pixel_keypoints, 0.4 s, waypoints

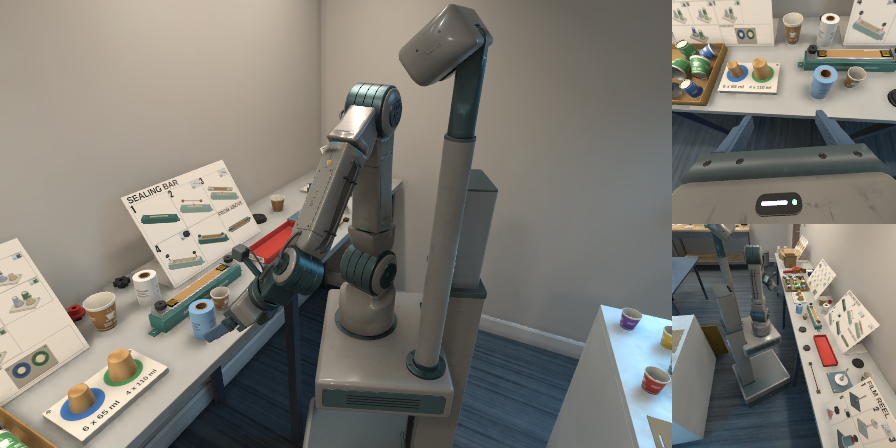R -222 191 788, -71 50 51, 32 -42 85, 90. Base. Camera 694, 1 -90 -44

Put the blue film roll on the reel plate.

R425605500 B532498411
